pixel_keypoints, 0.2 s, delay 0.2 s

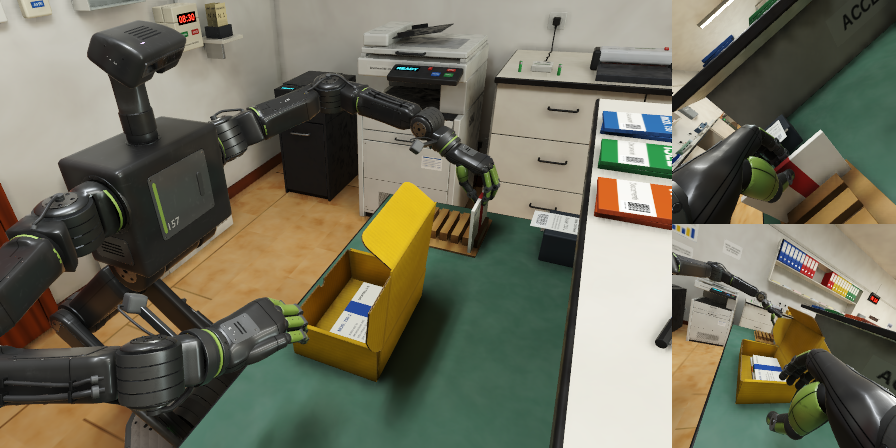R -98 169 701, 17 46 87, 73 -66 20, 47, tips 15 16 124, 21 78 126, 4 78 125, -13 78 122, -27 81 109. L 344 -59 1126, 27 90 35, -76 -2 65, 2, tips 17 -41 122, 22 -58 125, 5 -57 124, -12 -55 121, -28 -56 109. Base. Camera 1460, -5 -85 -52

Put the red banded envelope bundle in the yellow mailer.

R406633500416693499451642501t500500500i500501500m500500500r500500500l500500500 L632362477638436476644436480t502475488i498519492m500506497r500503498l501501500 B500500500
